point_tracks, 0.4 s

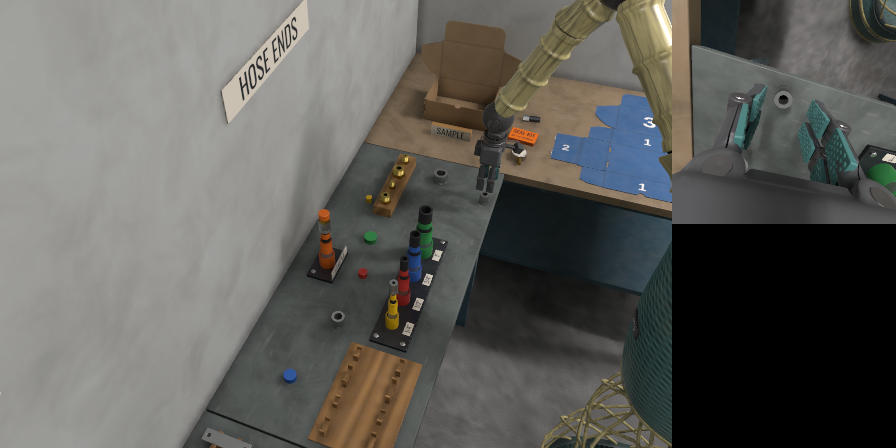R 456 -133 1899, 4 70 71, -38 67 -63, 51. Base. Camera 1388, -4 -69 -72
0: (491.9, 147.6, 1.813)
1: (489.2, 171.6, 1.921)
2: (483.7, 186.3, 1.876)
base: (0.000, 0.000, 0.000)

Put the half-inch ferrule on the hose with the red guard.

0: (489.6, 160.9, 1.851)
1: (487.2, 183.7, 1.959)
2: (481.8, 198.5, 1.914)
